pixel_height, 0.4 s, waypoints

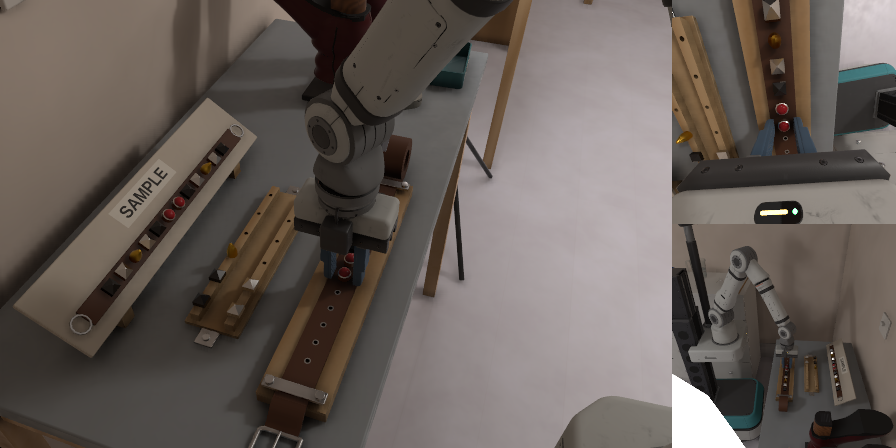R 15 551 486, 0 100 1, 94 1 -33, 27. Camera 586, 1 70 72, 100 -1 0

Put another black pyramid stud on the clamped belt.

R343264046500500500500
